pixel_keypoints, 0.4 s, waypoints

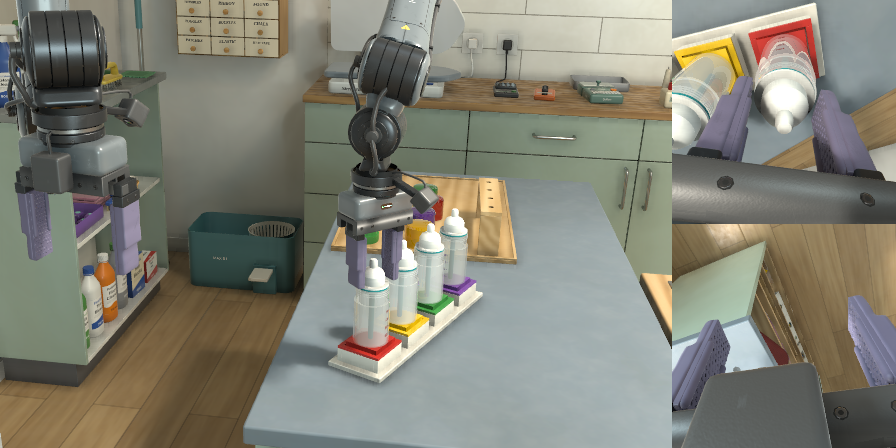R -262 29 842, -2 94 35, -95 -13 29, 94. L 53 70 1148, -1 94 34, -84 18 -51, 47. Base. Camera 605, 2 -94 -35

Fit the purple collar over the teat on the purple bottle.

R237372500296550500202529499 L540423492518552493556540493 B500500500
